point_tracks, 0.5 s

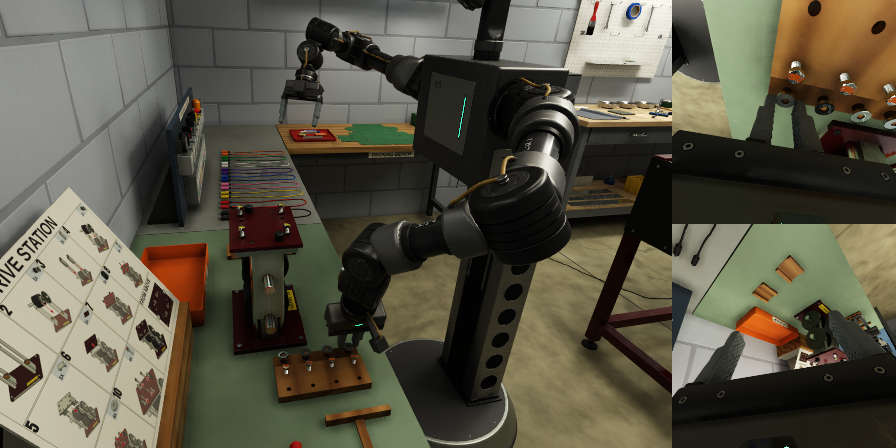R -119 -321 1284, -18 98 -3, 95 17 -26, 100. L 26 249 874, -12 70 71, -97 7 -23, 21. Camera 1394, 4 -90 -43
0: (304.1, 82.5, 1.287)
1: (279.4, 118.0, 1.300)
2: (314.9, 122.0, 1.269)
10: (355.9, 309.1, 0.789)
11: (337.9, 341.5, 0.869)
12: (356.5, 339.0, 0.878)

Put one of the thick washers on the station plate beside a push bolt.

0: (304.1, 82.5, 1.287)
1: (279.4, 118.0, 1.300)
2: (314.9, 122.0, 1.268)
10: (355.7, 274.6, 0.763)
11: (339.7, 311.0, 0.845)
12: (353.8, 309.4, 0.851)
